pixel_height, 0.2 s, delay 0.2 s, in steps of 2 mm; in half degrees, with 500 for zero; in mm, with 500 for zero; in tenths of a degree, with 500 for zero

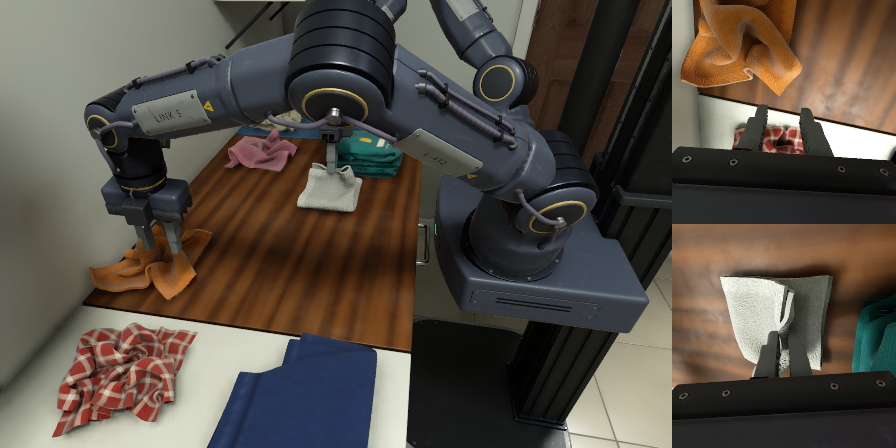R -23 485 862, -6 95 -30, 19 31 93, 9. L -297 422 511, -9 99 7, 99 10 -9, 34. Base. Camera 1349, -2 61 80, 100 3 0

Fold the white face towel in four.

R331167431498500500496 L161243464500500500500 B500500500
